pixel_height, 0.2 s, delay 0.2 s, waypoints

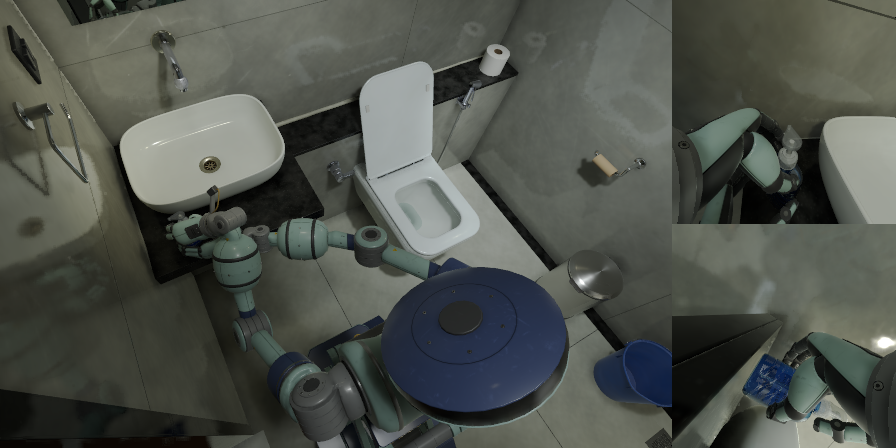R -373 1045 525, -80 13 59, -59 2 -81, 63, tips 15 9 124, 21 86 125, 4 87 125, -13 87 122. L -380 977 527, -36 75 56, 84 0 54, 44, tips 15 -17 124, 24 -76 125, 7 -76 125, -10 -40 66. Camera 1094, 5 87 48, 100 -6 0

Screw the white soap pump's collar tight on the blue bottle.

R192234049500500501486t503530495i500484499m500489498r501496500 L183223117500501500490t500494500i500508500m499501500r500499499
